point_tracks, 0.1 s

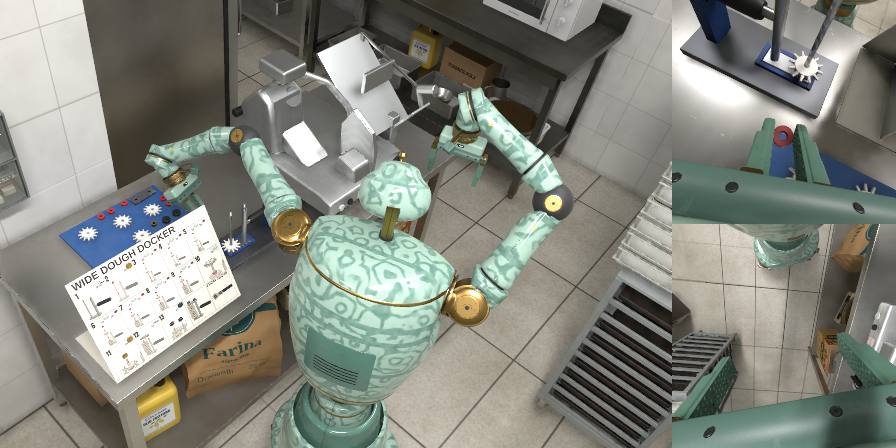R 304 -133 1650, -11 70 71, -91 -36 22, 110. L -418 -32 1963, 50 79 36, -45 59 -66, 21. Base. Camera 1498, 11 -70 -71
0: (463.5, 135.3, 1.565)
1: (475.7, 180.6, 1.636)
2: (428.4, 163.5, 1.664)
10: (177.2, 181.2, 1.920)
11: (196.1, 216.5, 1.949)
12: (203.9, 208.8, 1.977)
base: (0.000, 0.000, 0.000)

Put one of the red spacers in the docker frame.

10: (181.6, 171.2, 1.882)
11: (200.2, 207.7, 1.909)
12: (208.0, 201.0, 1.933)
